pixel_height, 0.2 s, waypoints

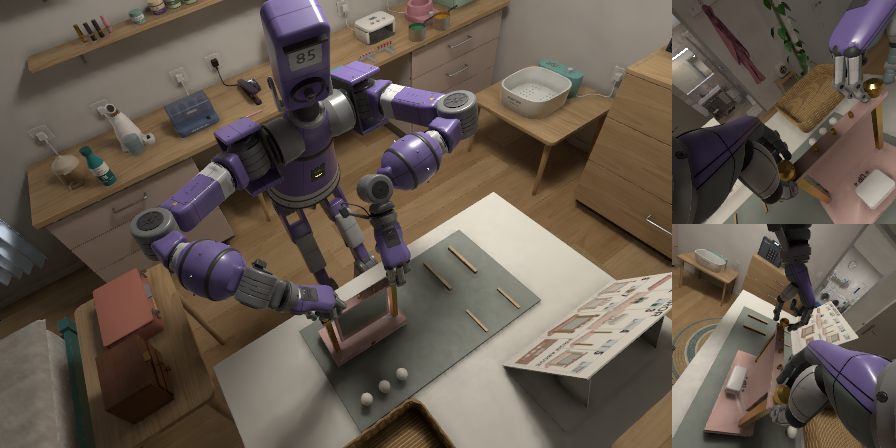R -158 842 449, 0 100 0, 98 0 21, 31, tips 15 23 125, 24 70 126, 6 70 125, -10 40 66. L 9 842 544, 0 100 -1, -32 1 95, 31, tips 15 -24 124, 24 -69 125, 7 -70 126, -10 -41 66. Base. Camera 1087, -12 75 65, 99 15 0

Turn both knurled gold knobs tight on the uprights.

R323312245500447500501t500500500i500500500m500500500r500500500 L390273245500448500499t500500500i500500500m500500500r500500499 B500500500
